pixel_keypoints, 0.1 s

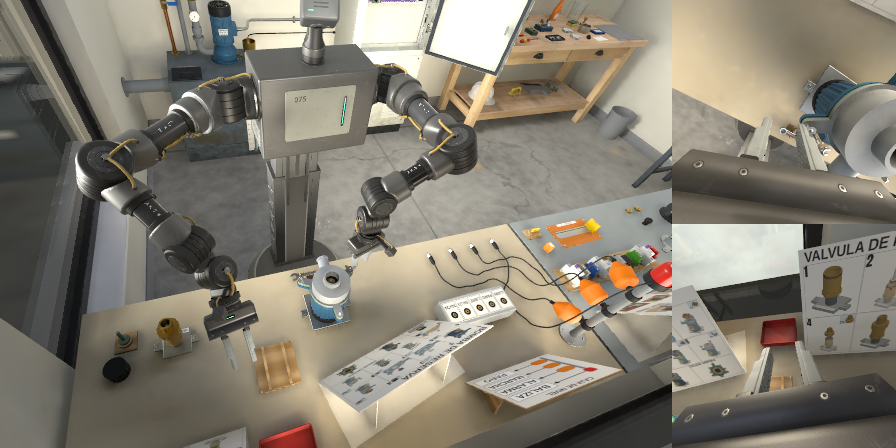R -211 309 792, 29 96 5, -89 28 -36, 32. L 78 115 1114, -11 64 76, -81 38 -44, 34. Base. Camera 1082, 11 -64 -76

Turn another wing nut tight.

R392626500 L531526488519566488531554489 B500500500
